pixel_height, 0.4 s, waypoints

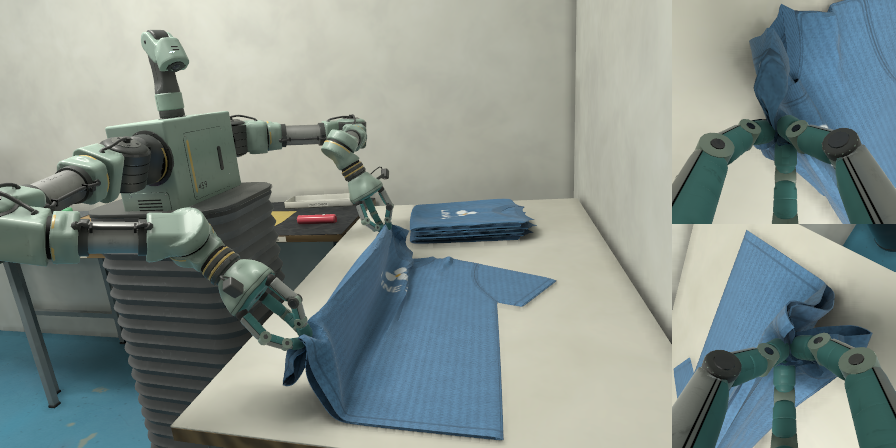R -95 354 671, 70 67 -24, -63 74 22, 5, tips 0 -4 146, 10 8 147, -12 8 145. L 89 354 1207, 41 90 -15, 85 -44 -30, 5, tips 0 2 147, 3 -14 148, -14 -6 141. Base. Camera 471, -3 27 96, 99 12 0

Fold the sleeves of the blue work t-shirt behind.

R295337108500500500517t500524484i470480476m525485481 L382228108500500499514t500475483i471529472m515507491
